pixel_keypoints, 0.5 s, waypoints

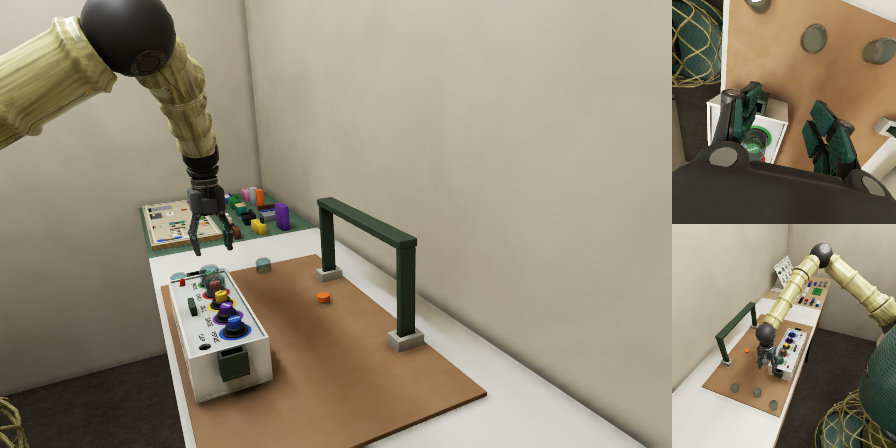R -313 53 1139, 4 96 29, 91 -16 39, 66. Base. Camera 538, -5 -95 -30

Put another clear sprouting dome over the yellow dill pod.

R378477594367543593398534591 B500500500
